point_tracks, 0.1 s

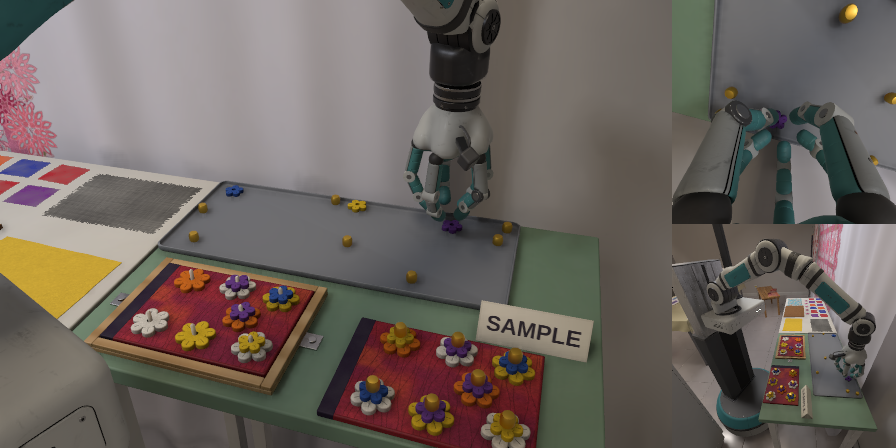R 158 -28 868, 2 85 53, -59 -41 69, 32, tips 0 -24 146, 23 -7 146, 14 20 146, -14 19 146, -23 -7 147. Base. Camera 491, -3 -85 -53
0: (453.2, 123.7, 0.804)
1: (460.0, 210.3, 0.850)
2: (433.7, 196.0, 0.885)
3: (0.000, -0.024, 0.146)
4: (0.023, -0.007, 0.146)
5: (0.014, 0.020, 0.146)
6: (-0.014, 0.019, 0.146)
7: (-0.023, -0.007, 0.147)
base: (0.000, 0.000, 0.000)

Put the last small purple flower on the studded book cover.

0: (458.4, 127.2, 0.815)
1: (465.4, 212.5, 0.860)
2: (439.5, 198.1, 0.896)
4: (0.022, -0.008, 0.146)
6: (-0.014, 0.020, 0.146)
7: (-0.023, -0.008, 0.147)
